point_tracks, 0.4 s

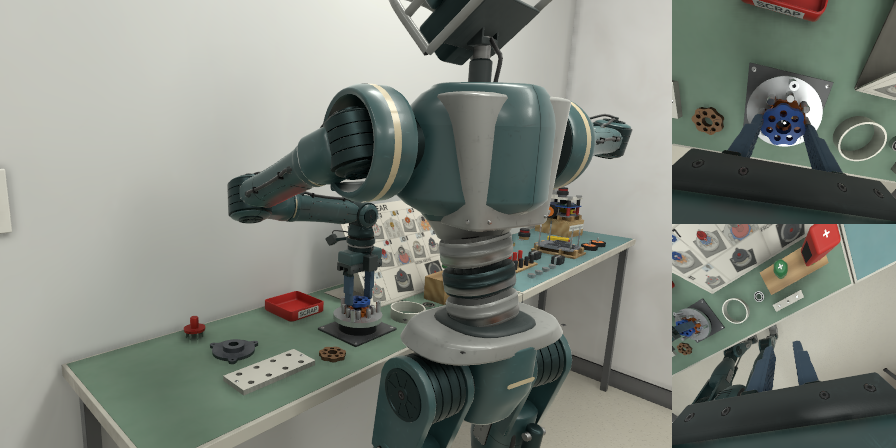R 374 -74 1296, -2 98 20, 87 -8 49, 26. L 56 180 1203, -3 98 20, 73 -12 68, 57. Base. Camera 503, 2 -98 -20
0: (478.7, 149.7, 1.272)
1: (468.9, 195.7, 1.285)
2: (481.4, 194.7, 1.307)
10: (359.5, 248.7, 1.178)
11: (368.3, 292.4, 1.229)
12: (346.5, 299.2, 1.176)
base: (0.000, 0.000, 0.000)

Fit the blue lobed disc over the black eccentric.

10: (359.0, 253.0, 1.181)
11: (366.6, 296.8, 1.228)
12: (347.8, 303.0, 1.182)
